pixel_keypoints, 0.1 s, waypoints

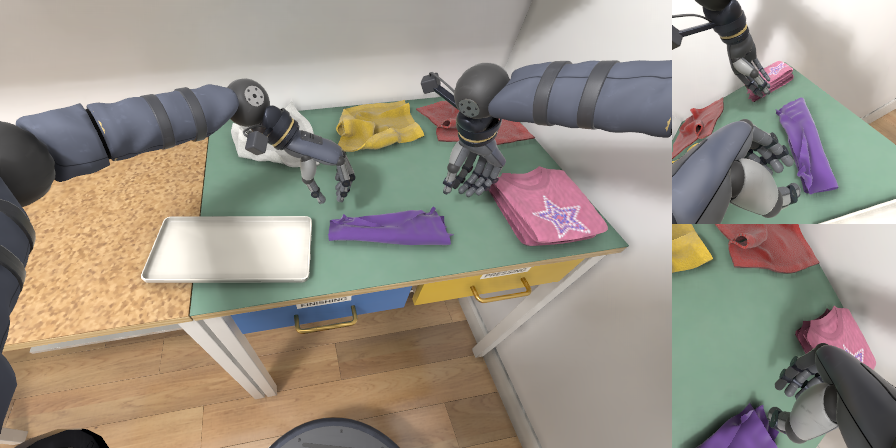R 236 -76 648, -23 75 62, 79 -24 57, 21, tips 15 29 124, 21 65 125, 4 65 125, -13 65 122, -27 67 109. L -10 -55 632, 15 76 64, -99 17 3, 21, tips 15 -29 125, 21 -64 126, 4 -65 125, -13 -65 122, -28 -67 109. Base. Head 5 52. Camera 1346, 0 -62 -79

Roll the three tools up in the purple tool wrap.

R636366493603454497614441506t500499500m500500500r500500500l499500501 L491377502490463505510458506t500500500i500500501m500499500r500500500l501500500 B499500500 E497498
